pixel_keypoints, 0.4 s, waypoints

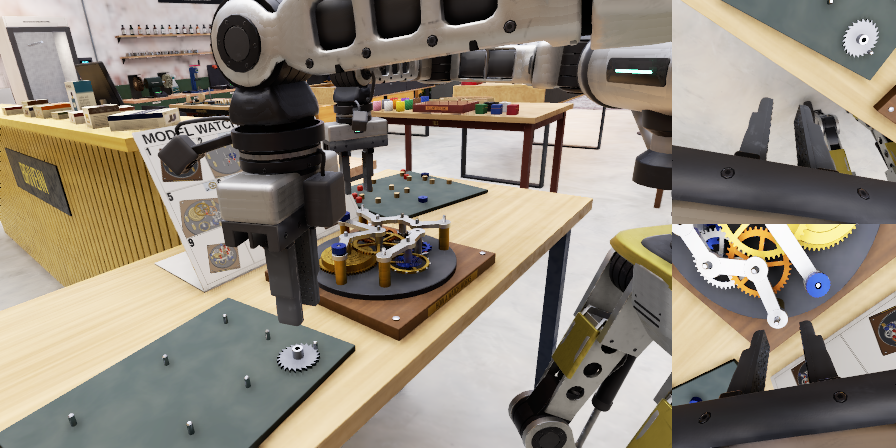R 40 -72 830, 7 93 36, -95 17 -27, 30. L -32 67 383, 7 93 36, 39 -36 85, 22. Base. Camera 363, -7 -93 -36

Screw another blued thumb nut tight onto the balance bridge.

R558328641565409643552416624 L446412501473595500451631500 B500500500
